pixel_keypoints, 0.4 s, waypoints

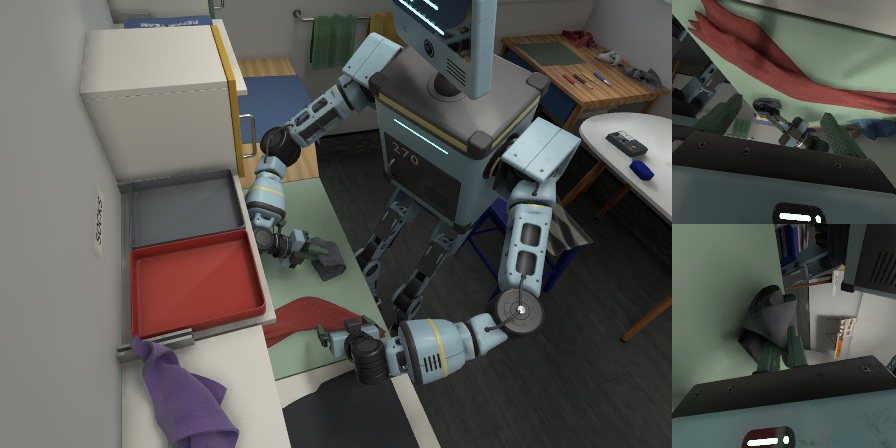R -40 91 1203, 83 20 52, 49 -72 -50, 11. L 16 256 1022, -26 -12 96, -96 14 -24, 110. Base. Camera 1012, 10 -65 -75

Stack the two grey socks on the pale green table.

R451532500485546498489539501 L520677500 B500500500
